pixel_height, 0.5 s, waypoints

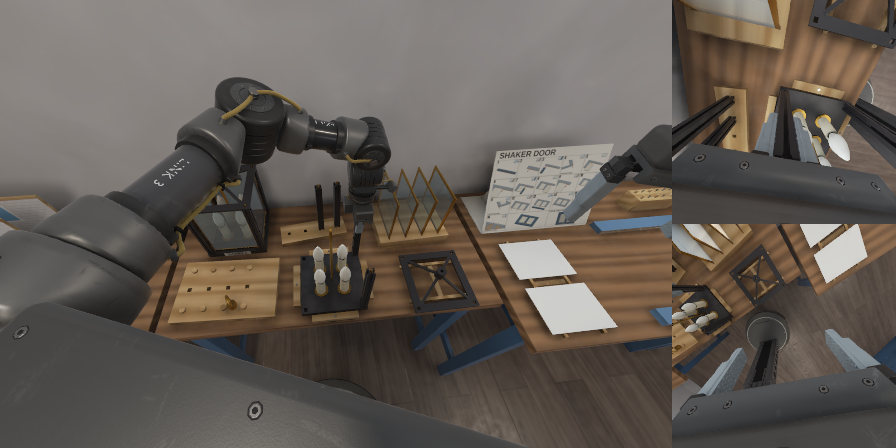R 392 264 215, 0 100 0, 97 0 -25, 110. L 66 585 452, 0 100 0, 10 0 -100, 20. Base. Head 14 52. Camera 770, 0 79 62, 100 0 0

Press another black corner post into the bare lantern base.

R623218506 L357226179500499500490 B500500500 E499500
